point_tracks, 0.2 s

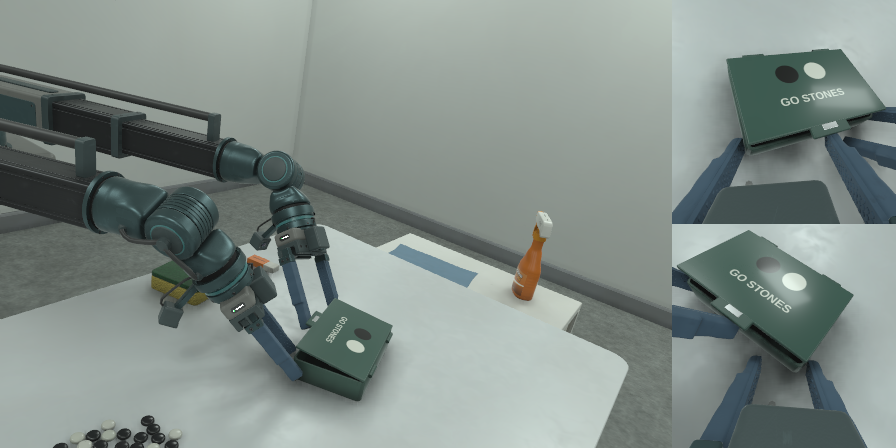R -63 181 697, 48 77 43, 22 37 -90, 44. L -22 142 787, 28 94 -21, -48 -5 -87, 80. Camera 449, 15 -92 -36
0: (238.9, 294.1, 0.645)
1: (285.2, 343.0, 0.726)
2: (292.0, 371.7, 0.668)
10: (299.7, 241.9, 0.812)
11: (302.8, 319.9, 0.743)
12: (336.3, 312.8, 0.830)

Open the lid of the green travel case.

0: (238.9, 295.3, 0.643)
1: (284.8, 343.2, 0.725)
2: (292.1, 370.5, 0.671)
10: (301.2, 240.7, 0.813)
11: (306.7, 316.4, 0.739)
12: (336.6, 312.7, 0.829)
